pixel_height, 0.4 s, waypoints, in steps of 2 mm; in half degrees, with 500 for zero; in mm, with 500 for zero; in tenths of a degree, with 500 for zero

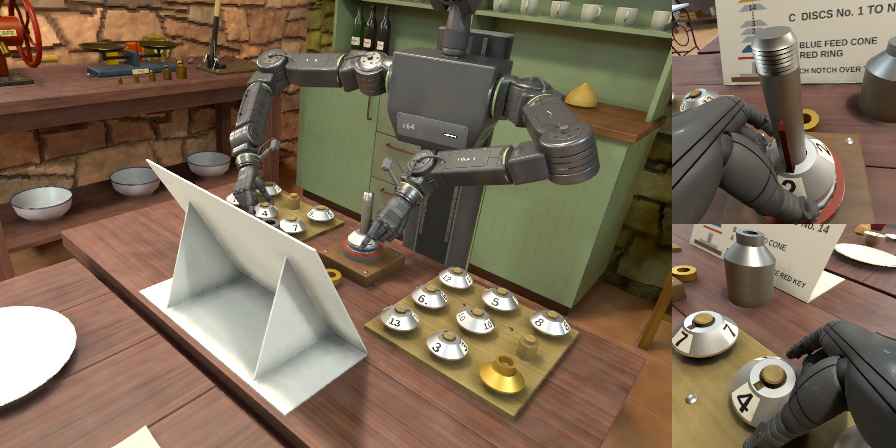R -147 552 1159, 49 85 -20, -38 0 -92, 58, tips 13 -9 104, 12 86 105, 6 36 62, -8 34 55, -18 33 50. L 107 516 975, -51 85 13, 24 -1 97, 45, tips 12 0 105, 13 -78 106, 5 -38 53, -8 -35 48, -18 -35 43. Base. Camera 1346, 3 45 89, 100 -8 0

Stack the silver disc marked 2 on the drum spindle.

R261208397500499500501t500500500i500501500m500500500r500500500l501500499 L365237415500500500505t500503500i500496500m500500501r500501500l500500500 B500500500
